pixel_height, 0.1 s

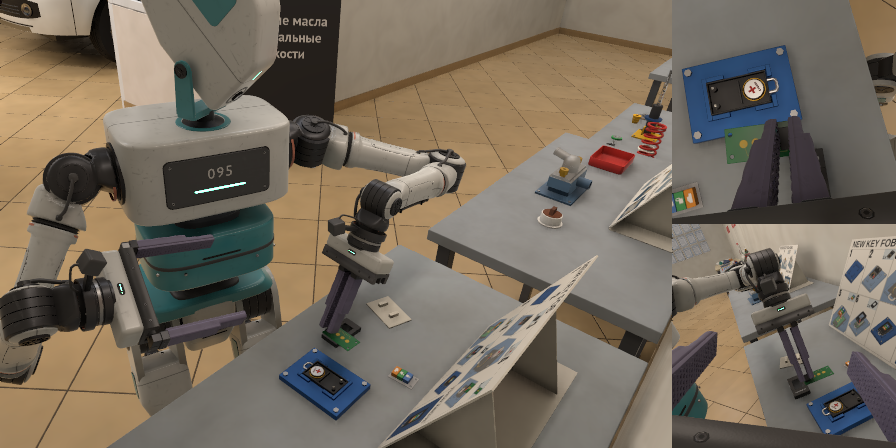R -143 519 674, 80 17 58, 46 43 -77, 128. L 36 711 801, -30 90 -30, -71 0 70, 10. Base. Camera 788, 3 52 85, 100 -7 0

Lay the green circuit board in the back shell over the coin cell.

R219278268500500500500 L315337074499493501498 B500500500
